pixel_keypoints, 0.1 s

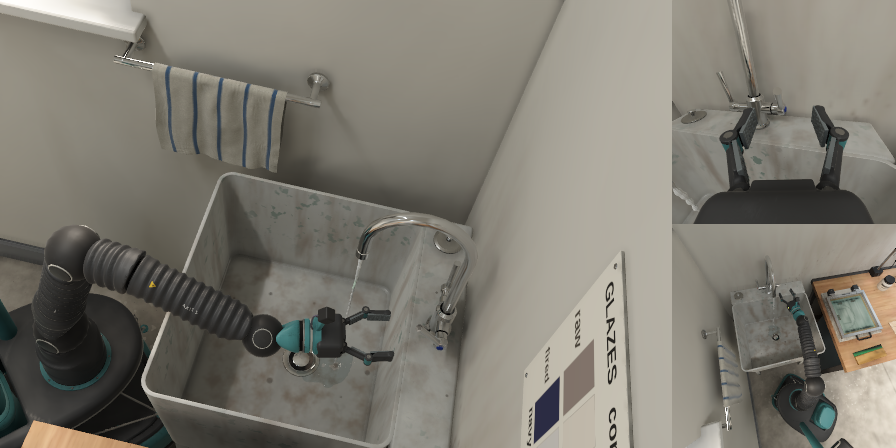R 96 210 1339, 100 1 7, 3 83 -55, 70. Camera 2163, 10 -57 -82

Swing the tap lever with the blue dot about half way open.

R475668486536635490539702490
